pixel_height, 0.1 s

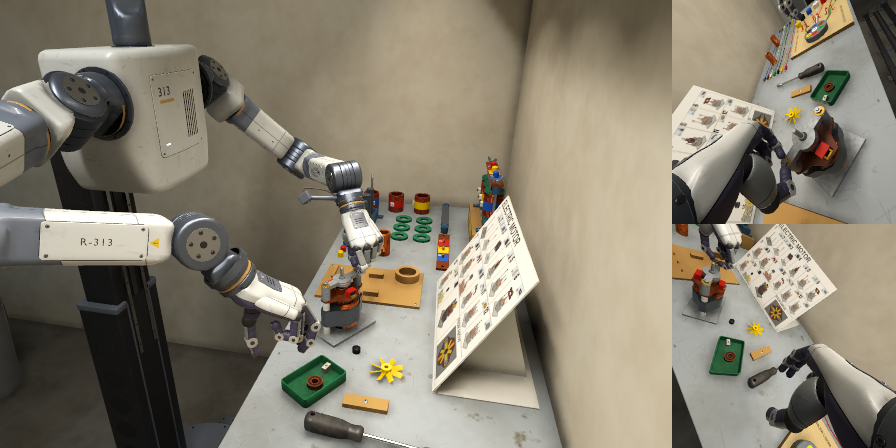R -93 449 581, -3 100 -2, 96 3 28, 54, tips 15 12 124, 24 82 126, 6 81 126, -10 40 66, -21 39 59. L 46 514 928, 6 100 3, -33 -1 94, 4, tips 17 -32 106, 18 -59 107, 6 -45 63, -10 -42 56, -22 -42 51. Base. Camera 644, 0 39 92, 100 1 0

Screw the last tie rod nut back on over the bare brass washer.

R278344195500500500499t500500500i500501500m500500500l500500499 L357270132499445499499t500499500i500500500m500501501r500499500l500500500 B500500500
